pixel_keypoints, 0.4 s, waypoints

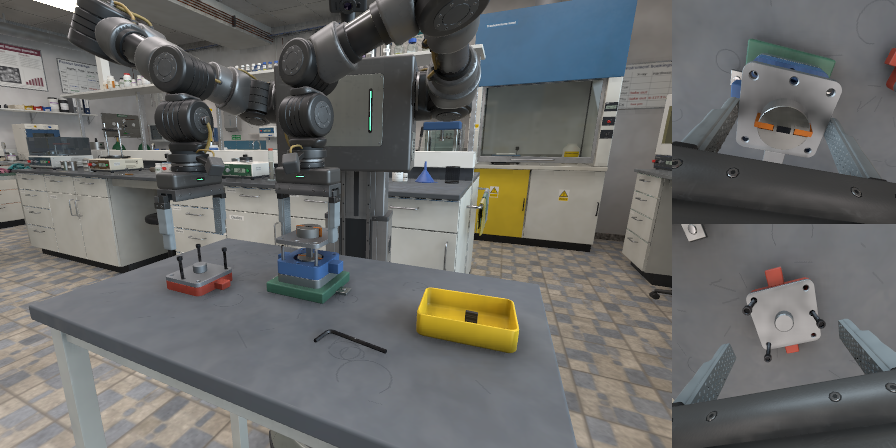R -266 20 648, 1 97 23, -44 21 -87, 110. L -51 16 633, 0 97 23, -90 -10 43, 90. Camera 267, 0 -97 -23

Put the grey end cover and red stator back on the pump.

R356431506386512505333538506 L472414502451507499496515505
